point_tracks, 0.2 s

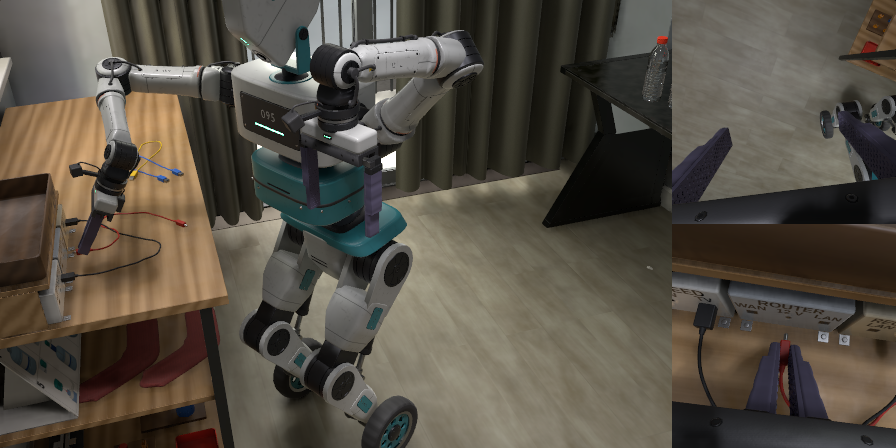R -606 55 1750, -45 82 35, -27 -50 83, 11. L 10 -17 1231, 4 85 52, -71 -34 62, 128. Base. Camera 991, -4 -85 -52
0: (100.2, 204.4, 1.709)
1: (83.3, 249.3, 1.738)
2: (83.4, 242.6, 1.763)
10: (338.1, 148.9, 1.168)
11: (310.8, 198.9, 1.276)
12: (373.2, 228.3, 1.185)
base: (0.000, 0.000, 0.000)

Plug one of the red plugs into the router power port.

0: (92.8, 205.6, 1.706)
1: (76.1, 249.3, 1.739)
2: (76.3, 244.9, 1.755)
10: (338.1, 149.0, 1.168)
11: (310.8, 199.0, 1.276)
12: (373.1, 228.4, 1.185)
